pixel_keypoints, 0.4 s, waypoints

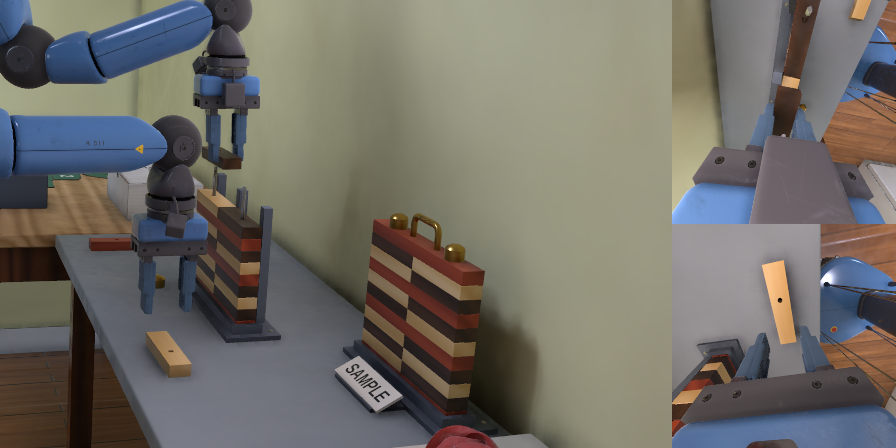R -236 109 1401, -9 97 23, -91 2 -42, 44. L -175 -112 1602, -4 98 21, -92 5 -38, 29. Base. Camera 520, 9 -97 -23

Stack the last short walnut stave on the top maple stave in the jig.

R335490500 L388285499381399503393399496 B500500500
